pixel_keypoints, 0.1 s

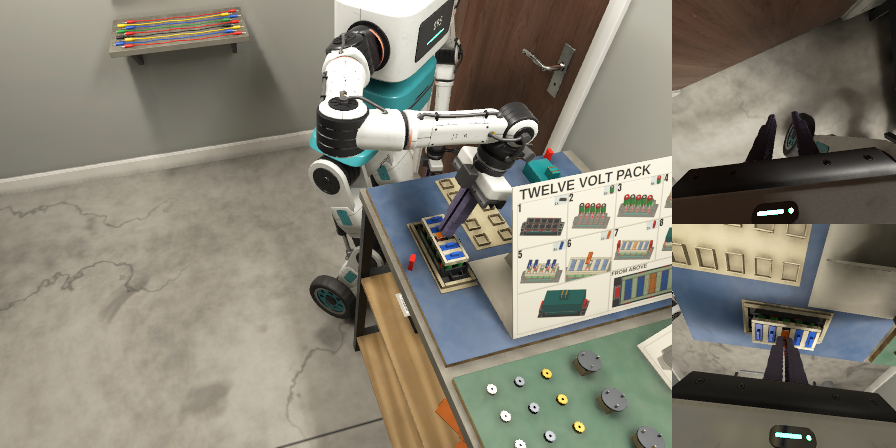R 233 9 952, -30 70 65, 26 72 -65, 5. L 385 -156 1896, 0 67 74, 4 74 -67, 30. Base. Camera 1672, 0 -67 -74

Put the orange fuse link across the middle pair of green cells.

R638443502607503500611511504 L595410500 B500500500
